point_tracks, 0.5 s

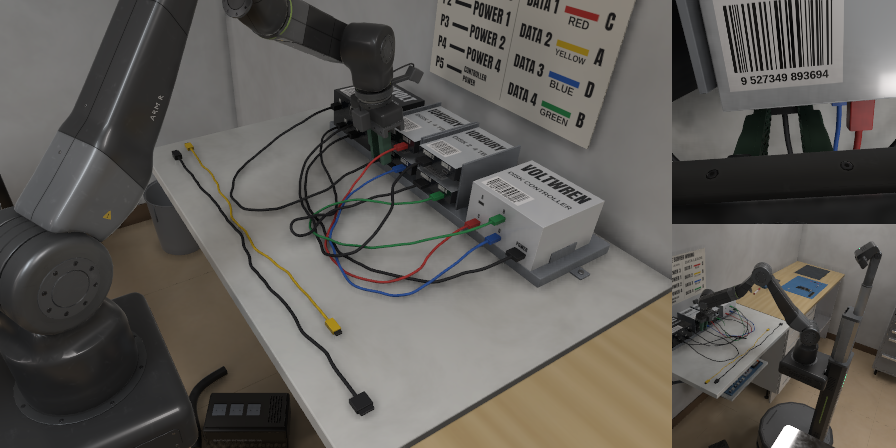R 90 -139 1069, 14 74 65, 51 51 -69, 23. Base. Camera 575, 1 -80 -59
0: (374.3, 99.7, 0.990)
1: (373.9, 149.0, 1.083)
2: (386.1, 158.1, 1.054)
base: (0.000, 0.000, 0.000)

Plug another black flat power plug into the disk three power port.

0: (380.8, 98.1, 0.996)
1: (382.9, 149.6, 1.081)
2: (388.8, 153.8, 1.068)
base: (0.000, 0.000, 0.001)
